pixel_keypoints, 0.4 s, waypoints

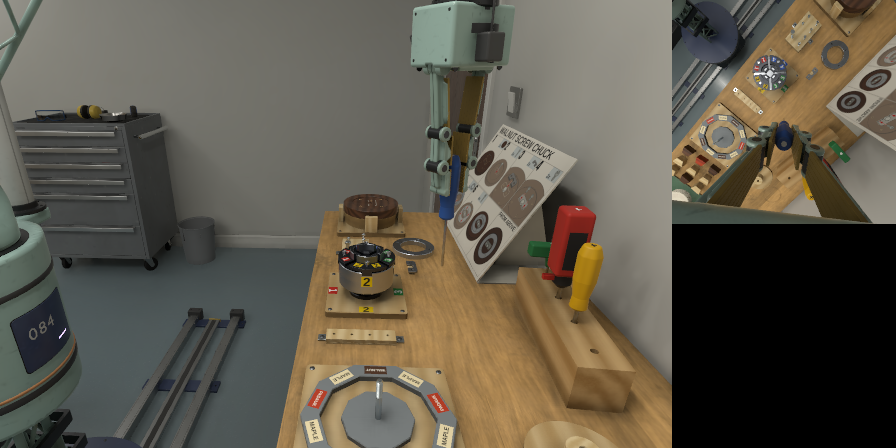R 179 -73 655, 2 93 36, 85 -20 49, 25. Camera 432, 0 -93 -38

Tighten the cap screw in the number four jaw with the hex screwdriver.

R565297596557408600564404585
